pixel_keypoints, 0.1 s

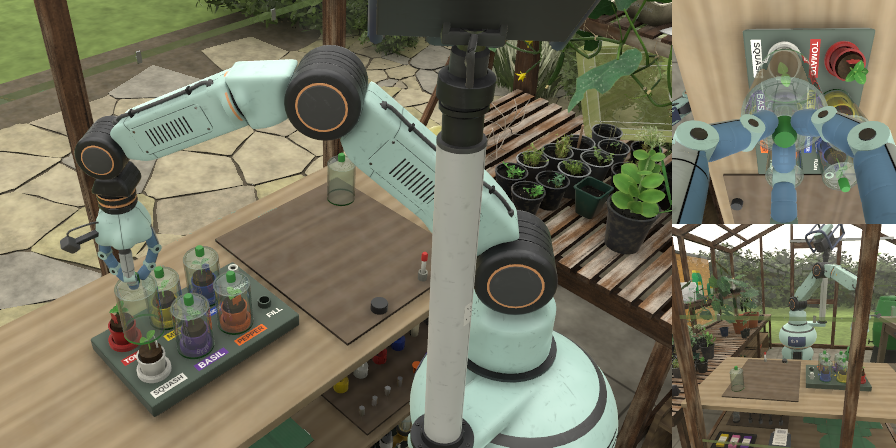R -342 89 1211, -1 80 60, -22 -58 78, 13, tips 0 -14 146, 13 7 146, -13 7 146. Base. Camera 1076, 1 -80 -60

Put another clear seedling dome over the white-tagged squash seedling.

R289507511300597514300586506t500509496i489494494m511493494
